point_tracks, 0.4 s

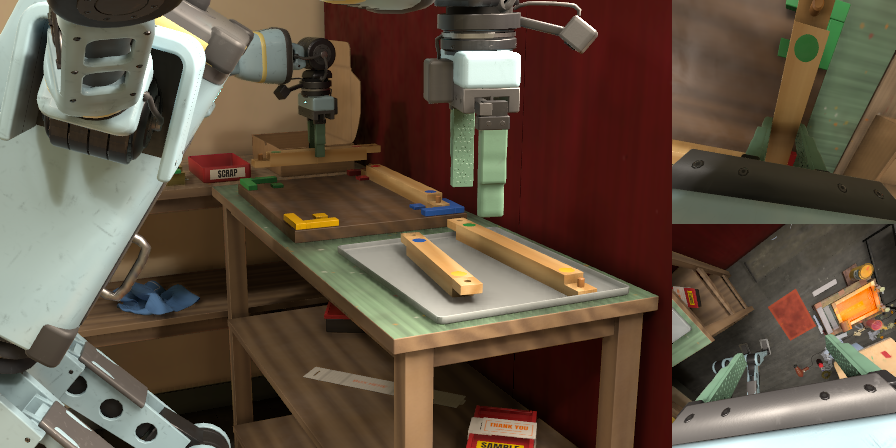R 124 -33 793, 2 97 25, 6 25 -97, 110. L -42 -162 1947, 1 97 25, -34 -23 91, 32. Base. Camera 428, -2 -97 -25
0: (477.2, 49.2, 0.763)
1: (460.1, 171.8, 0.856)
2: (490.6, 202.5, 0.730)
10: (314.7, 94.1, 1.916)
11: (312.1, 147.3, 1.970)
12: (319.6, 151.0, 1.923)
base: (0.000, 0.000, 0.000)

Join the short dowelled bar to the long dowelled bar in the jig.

0: (477.0, 49.3, 0.762)
1: (459.9, 171.8, 0.855)
2: (490.4, 202.6, 0.730)
10: (313.2, 106.4, 1.932)
11: (311.5, 159.2, 1.981)
12: (317.2, 162.2, 1.945)
